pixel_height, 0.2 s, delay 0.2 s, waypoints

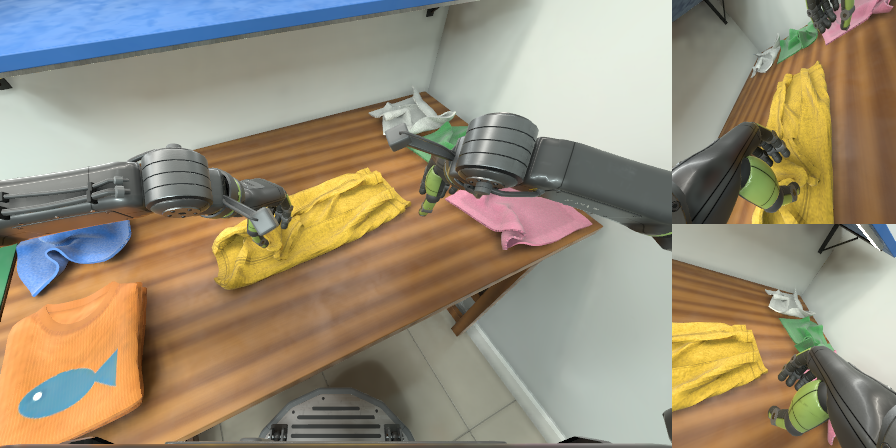R 163 381 360, -10 99 4, 29 -1 96, 37, tips 15 21 124, 21 73 126, 4 73 125, -13 73 122, -28 75 109. L -115 421 316, -2 100 -2, -49 -2 -87, 36, tips 15 -21 124, 21 -72 125, 3 -73 126, -13 -72 121, -28 -75 109. Base. Head 0 52. Camera 486, 0 78 62, 100 0 0

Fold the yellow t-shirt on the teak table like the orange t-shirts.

R425198104500499500499t500500500i500500500m500500500r500500501l500500500 L273232063500500500501t499501500i500500500m500500500r500500500l500500500 B500500500 E501500
